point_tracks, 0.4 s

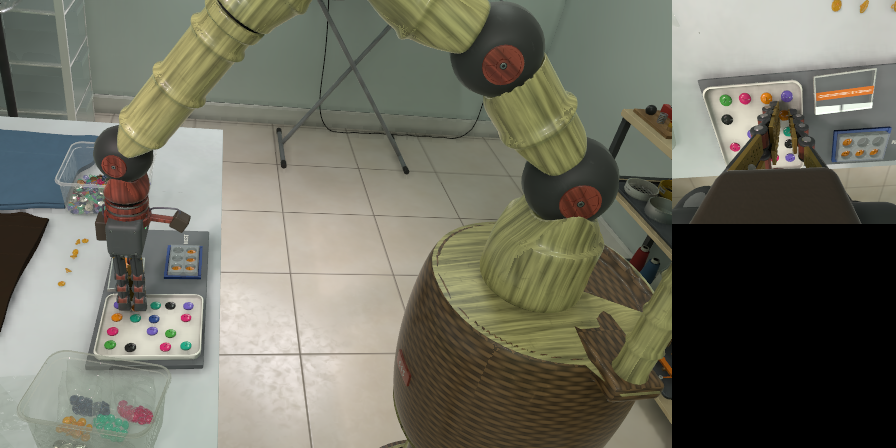R -344 123 1042, -14 81 57, -10 -59 80, 13. Base. Camera 1527, 14 -81 -57
0: (128.8, 239.0, 0.974)
1: (131.1, 301.7, 1.029)
2: (134.2, 288.6, 1.055)
base: (0.000, 0.000, 0.000)

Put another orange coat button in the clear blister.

0: (129.3, 241.5, 0.977)
1: (132.1, 301.3, 1.037)
2: (134.0, 293.3, 1.053)
